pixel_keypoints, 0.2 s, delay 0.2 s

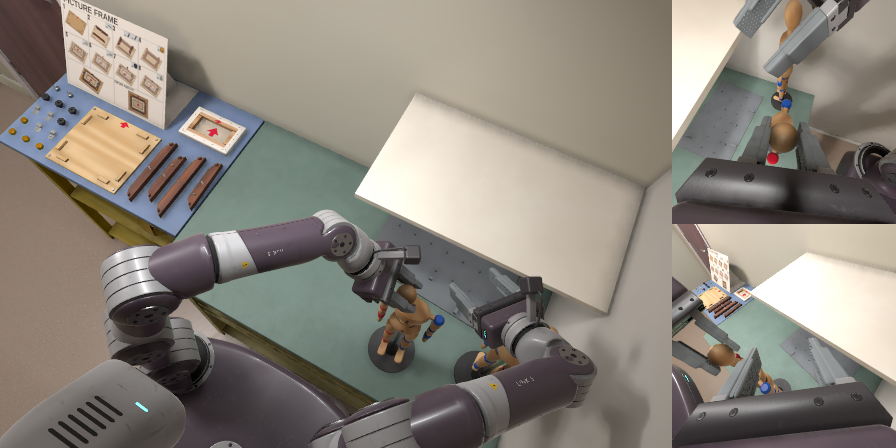R 243 107 830, -29 -44 85, 93 -33 15, 67. L 131 129 854, 62 50 60, -33 87 -37, 36. Base. Camera 1284, 0 -44 -90

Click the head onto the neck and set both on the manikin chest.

R679653500 L546563496580626497587591493 B500500500
